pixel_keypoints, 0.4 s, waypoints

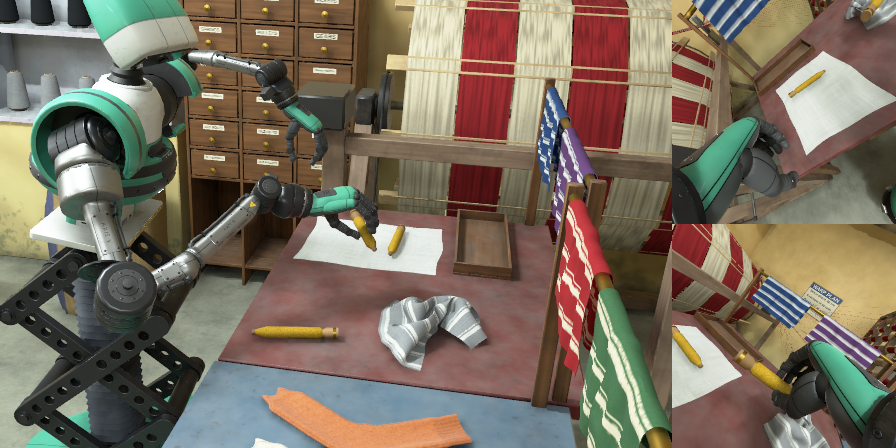R 54 8 1464, 57 68 46, 78 -62 -5, 17, tips 15 29 124, 21 61 125, 4 61 125, -13 59 122, -28 58 109. L -82 -166 1823, -12 91 40, -98 -18 11, 36, tips 15 -21 124, 21 -72 125, 4 -72 125, -13 -73 122, -28 -75 110. Base. Camera 1513, 3 -92 -39

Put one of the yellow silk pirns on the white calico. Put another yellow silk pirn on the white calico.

R514421615536490603544483602t500517495i500490497m500494497r500498499l500500500 L472331500455397500478403500t499500500i500501500l500500500 B500500500
